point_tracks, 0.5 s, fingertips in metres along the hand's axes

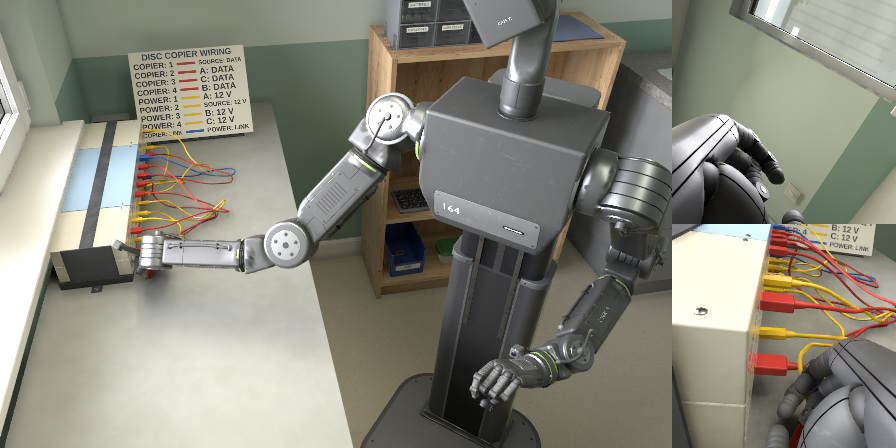R -460 102 1419, -53 61 59, 16 -61 78, 2, tips 14 28 91, 16 48 92, 6 37 62, -9 34 55, -18 32 51. L 236 300 998, -67 73 -13, 53 60 59, 13, tips 14 -21 90, 14 -57 92, 5 -36 62, -8 -34 56, -18 -33 50. Base. Camera 1783, 1 -79 -62
0: (159.4, 235.5, 1.348)
1: (139.5, 269.0, 1.410)
2: (143.3, 262.8, 1.427)
3 thumb: (0.014, 0.028, 0.091)
4 index: (0.016, 0.048, 0.092)
5 middle: (0.006, 0.037, 0.062)
6 ring: (-0.009, 0.034, 0.055)
7 little: (-0.018, 0.032, 0.051)
10: (521.8, 348.4, 1.014)
11: (480.2, 406.7, 1.008)
12: (472.4, 398.3, 0.988)
13 thumb: (0.014, -0.021, 0.090)
14 index: (0.014, -0.057, 0.092)
15 middle: (0.005, -0.036, 0.062)
16 ring: (-0.008, -0.034, 0.056)
17 little: (-0.018, -0.033, 0.050)
base: (0.000, 0.000, 0.000)

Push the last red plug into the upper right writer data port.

0: (161.6, 242.4, 1.364)
1: (142.0, 275.1, 1.426)
2: (145.4, 269.5, 1.442)
3 thumb: (0.015, 0.033, 0.089)
4 index: (0.016, 0.044, 0.090)
5 middle: (0.005, 0.037, 0.062)
7 little: (-0.017, 0.032, 0.050)
13 thumb: (0.014, -0.021, 0.091)
14 index: (0.014, -0.057, 0.091)
base: (0.000, 0.000, 0.001)
